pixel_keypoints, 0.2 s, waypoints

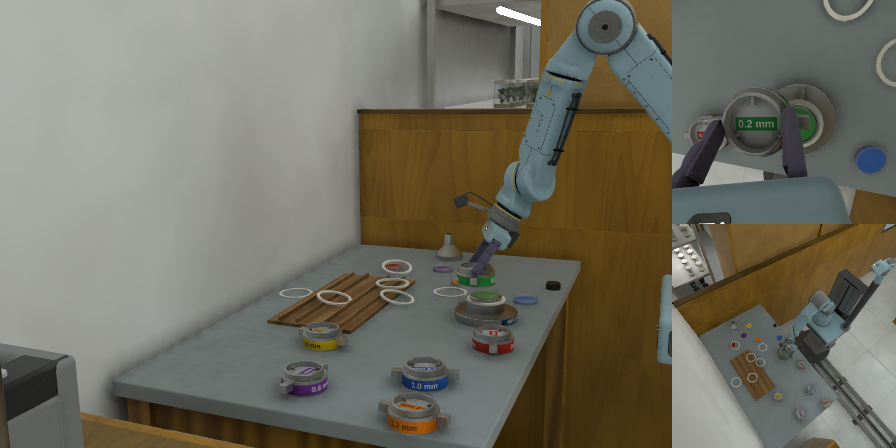R 286 73 1544, -52 83 22, 11 -19 98, 63. Base. Camera 505, -2 -98 -19

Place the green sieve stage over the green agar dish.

R680484513648560518646549509 B500500500
